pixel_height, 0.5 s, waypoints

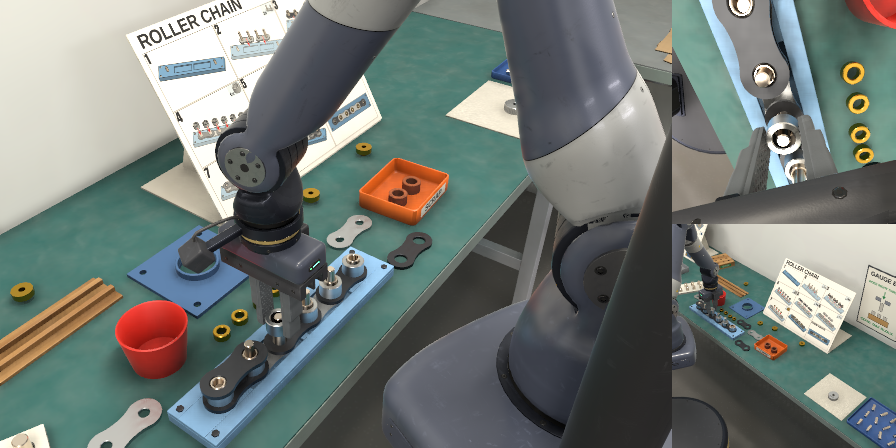R -66 535 525, 1 100 -1, -81 1 58, 28. Base. Camera 593, 0 61 80, 100 0 0

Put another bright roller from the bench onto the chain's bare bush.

R278329038500500500490 B500500500
